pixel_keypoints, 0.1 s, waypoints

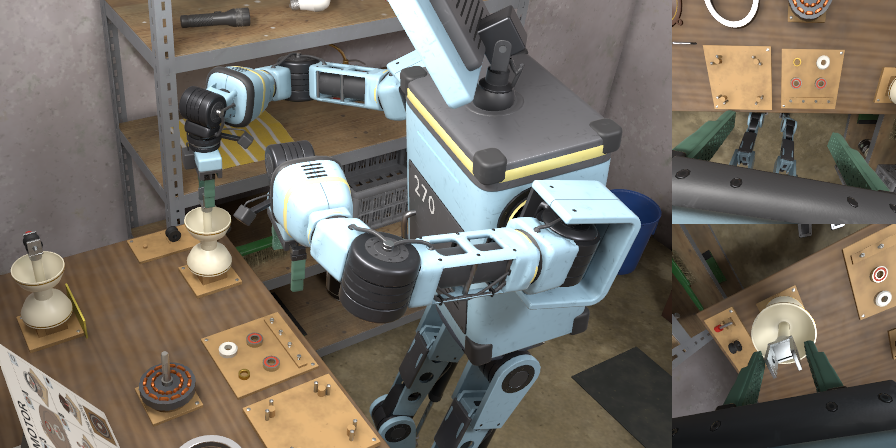R -274 -63 1693, -6 80 60, 33 58 -74, 48. L -86 69 1419, -6 80 59, -32 -58 75, 110. Base. Camera 1199, 6 -80 -59

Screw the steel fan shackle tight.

R369382500367449491374460510 L452473500 B499500500
